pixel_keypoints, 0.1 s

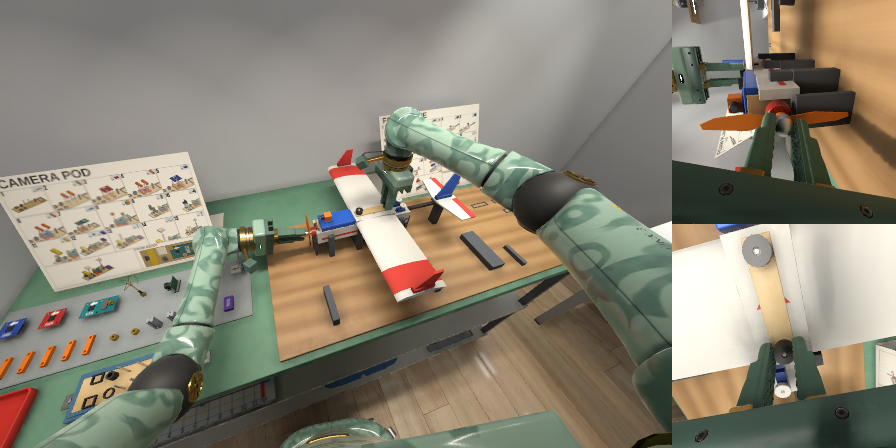R 143 -60 632, -1 69 72, -30 -69 66, 18. L -98 29 614, 93 -8 36, -26 55 80, 17. Base. Head -8 46. Camera 562, 0 -69 -72

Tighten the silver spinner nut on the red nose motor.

R558413505551473508547464500 L419521502464518498465510509 B500500500
